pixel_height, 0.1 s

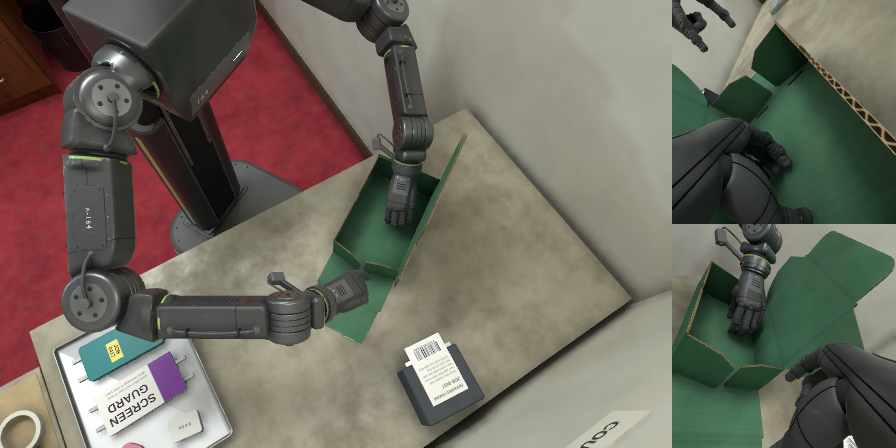R 47 831 221, 17 98 11, 82 -21 53, 50, tips 13 -3 104, 13 83 105, 5 36 62, -8 34 56, -18 33 50. L 162 934 439, 13 99 -6, 29 2 96, 39, tips 13 -13 104, 18 -65 105, 3 -66 105, -11 -66 102, -23 -68 91. Base. Camera 950, 2 92 40, 100 -3 0

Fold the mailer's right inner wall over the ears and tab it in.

R345304094498502504484t500511489i500488490m500500500r500500500l500500500 L393212006502500500503t502500500i501494501m500500500r500501500 B500500500
